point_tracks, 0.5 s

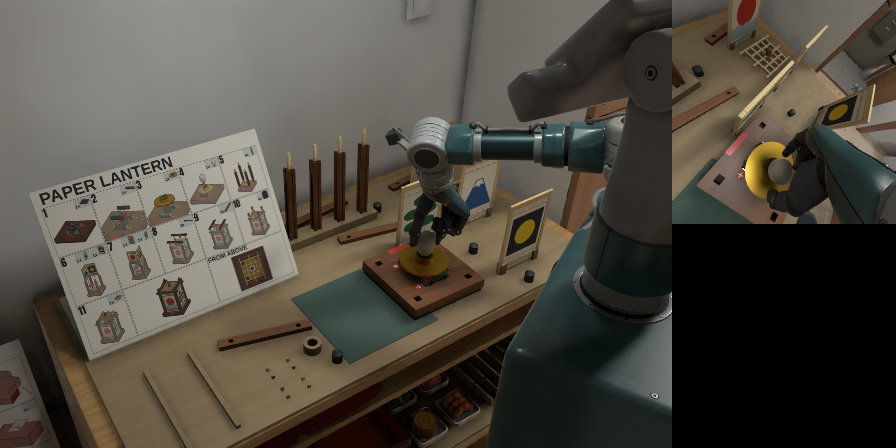R 172 28 1285, -29 88 38, 76 -3 65, 33, tips 14 14 124, 15 79 126, 6 44 74, -10 40 65, -22 39 59. Base. Camera 881, 0 -82 -58
0: (447.9, 180.9, 1.240)
1: (416.3, 238.6, 1.268)
2: (434.9, 237.3, 1.302)
3: (0.014, 0.014, 0.124)
4: (0.015, 0.079, 0.126)
5: (0.006, 0.044, 0.074)
6: (-0.010, 0.040, 0.065)
7: (-0.022, 0.039, 0.059)
base: (0.000, 0.000, 0.000)

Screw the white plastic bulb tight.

0: (422.8, 175.7, 1.254)
1: (429.0, 241.4, 1.261)
2: (420.4, 234.0, 1.311)
3: (0.015, 0.014, 0.124)
5: (0.006, 0.044, 0.073)
